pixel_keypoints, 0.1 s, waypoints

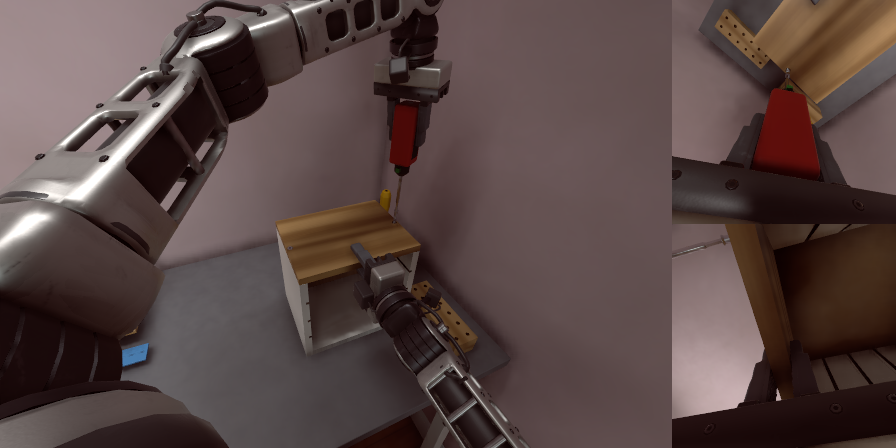R 41 58 557, -37 -53 76, 0 82 58, 15. L 130 -161 524, 10 73 68, -80 -34 49, 42. Base. Head 39 35. Camera 1361, 0 -82 -57

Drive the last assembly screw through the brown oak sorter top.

R552613501520539509520550493 L573265513556368506581376515 B501500500 E500500
